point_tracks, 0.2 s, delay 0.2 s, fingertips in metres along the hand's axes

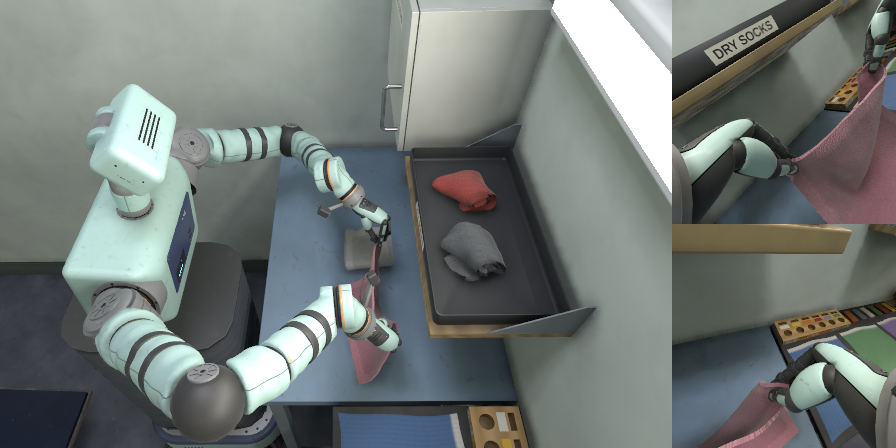R 112 224 939, 20 9 97, 66 72 -21, 0, tips 13 31 104, 18 41 105, 3 38 105. L 103 43 1085, 17 82 54, -93 -5 37, 0, tips 13 -35 105, 18 -42 106, 2 -39 106. Base. Camera 1072, -2 -63 -77
0: (382.6, 339.2, 0.822)
1: (385.2, 326.5, 0.941)
2: (391.8, 333.8, 0.937)
3 thumb: (0.013, 0.031, 0.104)
4 index: (0.018, 0.041, 0.105)
5 middle: (0.003, 0.038, 0.105)
10: (371.4, 198.6, 1.019)
11: (373.8, 240.6, 1.088)
12: (381.8, 241.2, 1.081)
13 thumb: (0.013, -0.035, 0.105)
14 index: (0.018, -0.042, 0.106)
15 middle: (0.002, -0.039, 0.106)
base: (0.000, 0.000, 0.000)

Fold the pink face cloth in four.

0: (393.8, 344.3, 0.842)
1: (397.4, 330.8, 0.960)
2: (403.9, 338.1, 0.955)
3 thumb: (0.016, 0.057, 0.092)
4 index: (0.016, 0.023, 0.096)
5 middle: (0.005, 0.029, 0.100)
10: (384.0, 205.3, 1.035)
11: (384.6, 245.7, 1.107)
12: (392.5, 246.4, 1.099)
13 thumb: (0.016, -0.065, 0.090)
14 index: (0.015, -0.023, 0.096)
15 middle: (0.005, -0.029, 0.100)
